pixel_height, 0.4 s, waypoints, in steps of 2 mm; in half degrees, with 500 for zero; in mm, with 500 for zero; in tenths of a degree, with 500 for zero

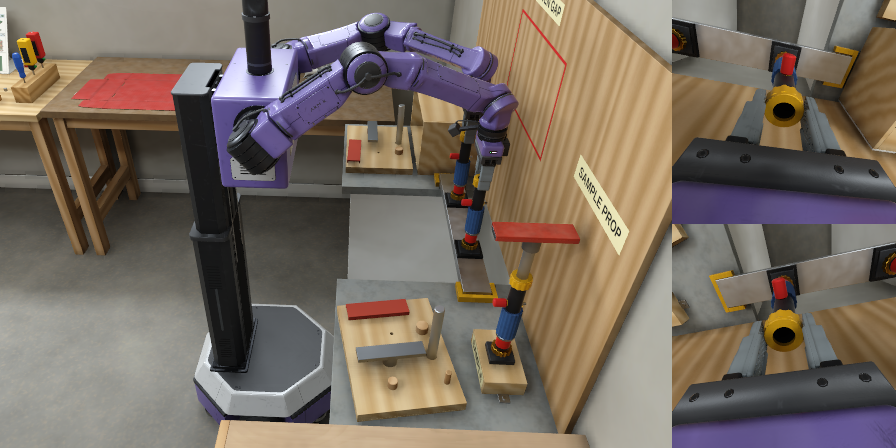R 380 751 1186, 0 100 0, 4 0 100, 42. L 390 750 1425, 0 100 0, 4 0 100, 41. Base. Camera 1808, 1 60 80, 100 -1 0

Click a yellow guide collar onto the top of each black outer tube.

R481184521500500500490 L466139520500500500490 B500500500
